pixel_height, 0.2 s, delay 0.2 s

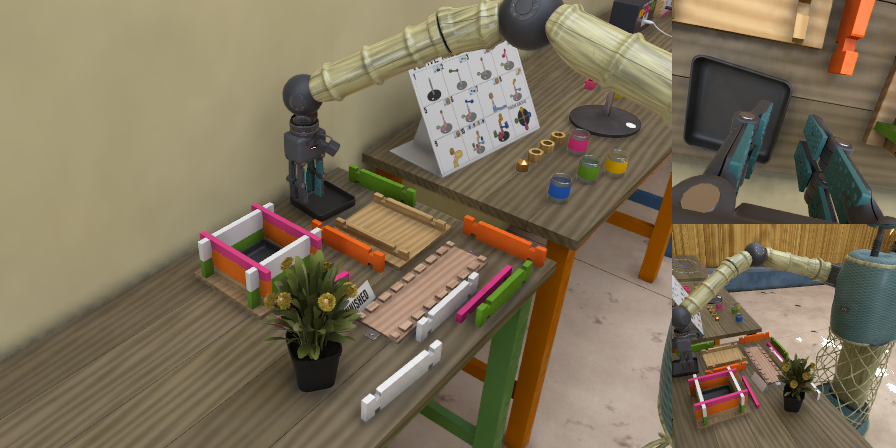R -65 836 1353, 1 100 -1, -74 0 -68, 36. Base. Camera 911, 0 57 82, 100 0 0

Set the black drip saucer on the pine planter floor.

R305190070501500501500 B500500500
